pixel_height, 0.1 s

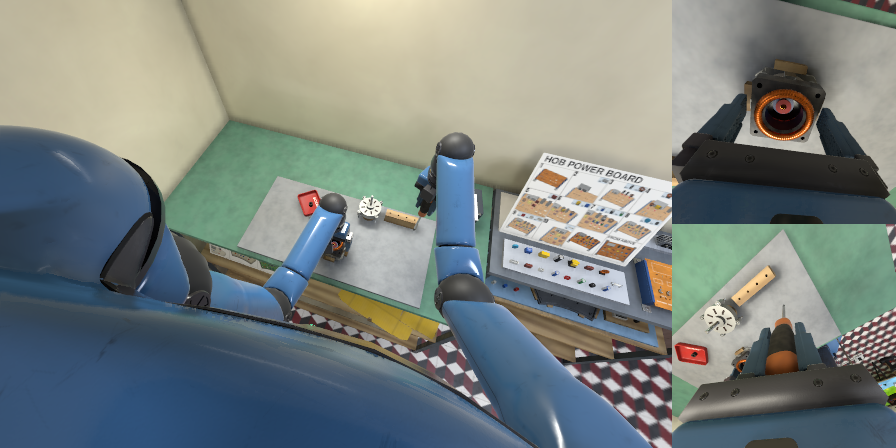R 261 671 440, 0 100 -1, 71 0 -71, 30. L -8 858 417, 0 100 0, -94 0 34, 94. Base. Head 25 60. Camera 912, 0 87 49, 100 0 0

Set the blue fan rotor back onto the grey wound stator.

R425205241500500500494 L333240063 B500500500 E499500
